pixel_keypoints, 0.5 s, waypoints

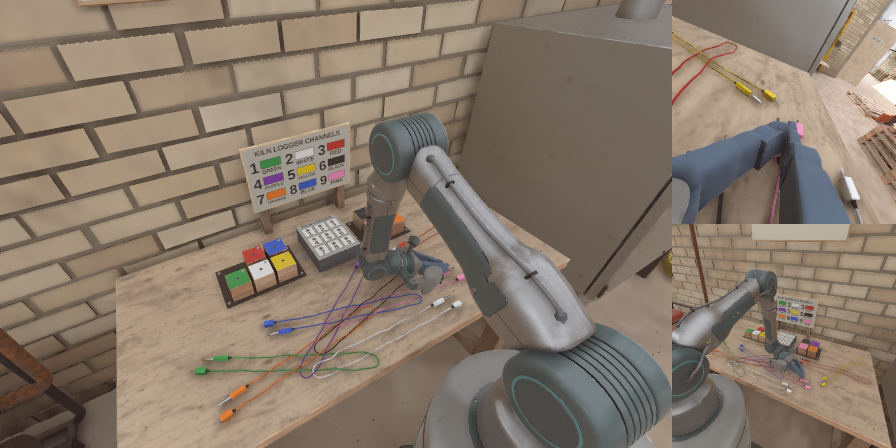R 320 130 954, 89 11 43, 32 50 -80, 0. Base. Camera 760, -3 -77 -64

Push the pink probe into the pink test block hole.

R570550505601555501604561500 B500500500
